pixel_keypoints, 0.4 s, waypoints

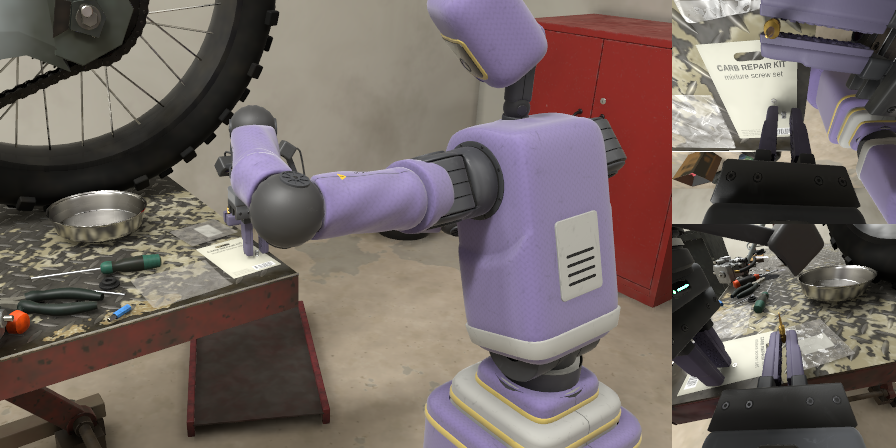R -160 -10 1066, -89 16 -42, -45 -36 82, 5. L -118 32 1012, -2 92 40, 90 -16 41, 13. Camera 447, 2 -92 -39

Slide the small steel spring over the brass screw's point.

R467472500399492502395486498 L418415501428528499410532501
